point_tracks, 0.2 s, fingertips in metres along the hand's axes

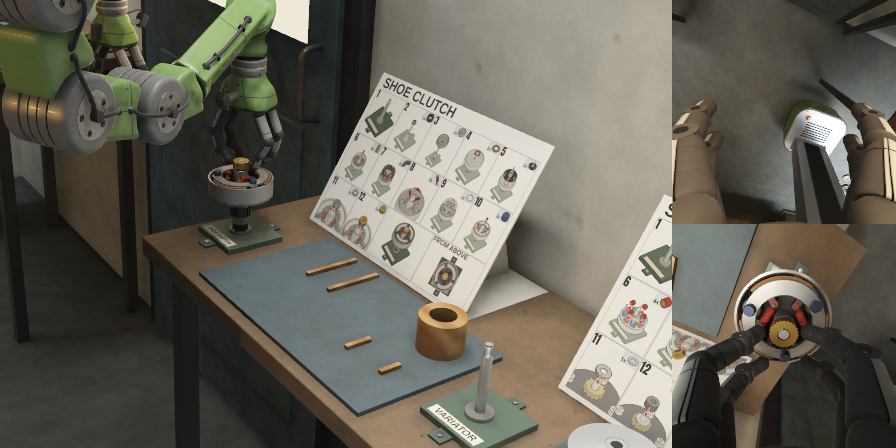R -154 -117 1654, -6 90 44, -90 -24 35, 34, tips 18 -25 147, 18 25 147, -18 24 147, -18 -24 147. L -434 -267 1885, -6 90 43, 82 29 -50, 126, tips 18 74 147, 18 -74 147, -18 -74 147, -18 74 147. Base. Camera 762, 5 -90 -43
0: (247.2, 88.7, 1.601)
1: (259.2, 158.6, 1.644)
2: (232.0, 152.0, 1.664)
3 thumb: (0.018, -0.025, 0.147)
4 index: (0.018, 0.025, 0.147)
5 middle: (-0.018, 0.024, 0.147)
6 ring: (-0.018, -0.024, 0.147)
10: (111.7, 27.1, 1.833)
11: (140.8, 95.8, 1.848)
12: (88.7, 79.4, 1.921)
13 thumb: (0.018, 0.074, 0.147)
14 index: (0.018, -0.074, 0.147)
15 middle: (-0.018, -0.074, 0.147)
16 ring: (-0.018, 0.074, 0.147)
base: (0.000, 0.000, 0.000)

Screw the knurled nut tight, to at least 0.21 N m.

0: (242.6, 87.9, 1.603)
1: (256.2, 155.2, 1.657)
2: (224.8, 153.9, 1.652)
10: (111.6, 27.0, 1.833)
11: (140.8, 95.8, 1.848)
12: (88.7, 79.3, 1.921)
